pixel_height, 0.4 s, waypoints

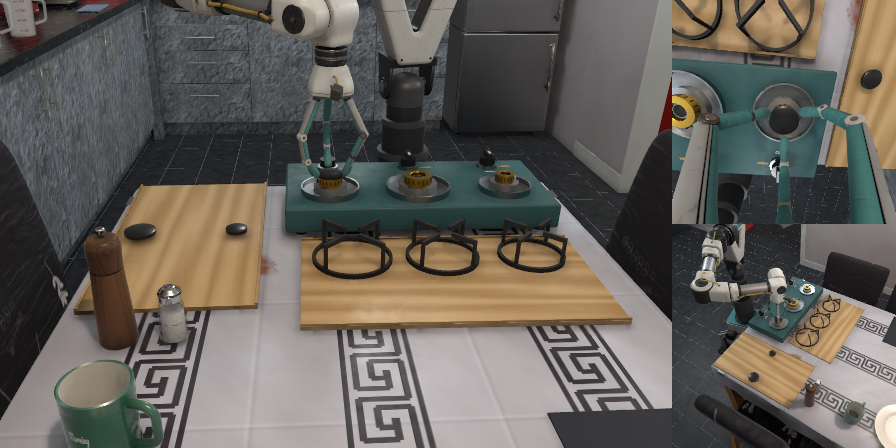R -8 439 1153, 0 100 0, -92 0 38, 50, tips 0 -30 199, 28 17 199, -28 17 199. Base. Camera 549, 0 44 90, 100 -1 0

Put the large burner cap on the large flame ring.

R284159136500490500521t500488500i508504500m491504500 B500500500
